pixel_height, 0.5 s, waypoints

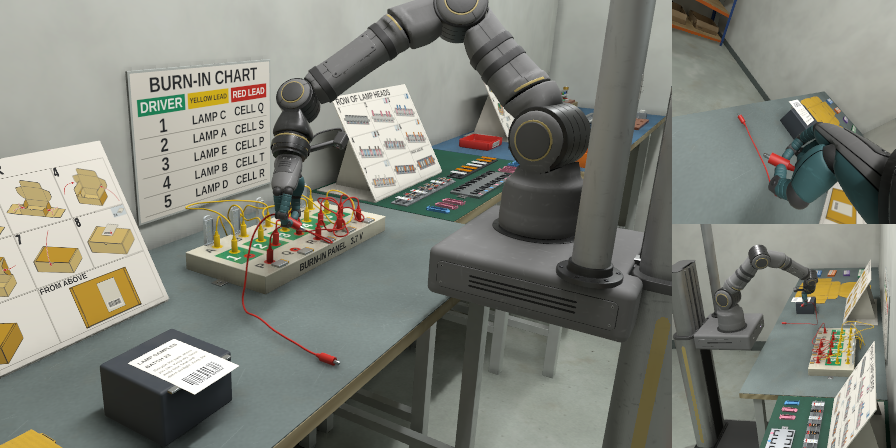R -65 345 1004, 7 100 -2, -29 0 -96, 0, tips 15 32 90, 15 52 91, 5 37 53. Base. Camera 499, 1 32 95, 100 -2 0

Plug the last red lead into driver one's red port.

R259203155528535559499t501511494i502489494m500500500 B500500500
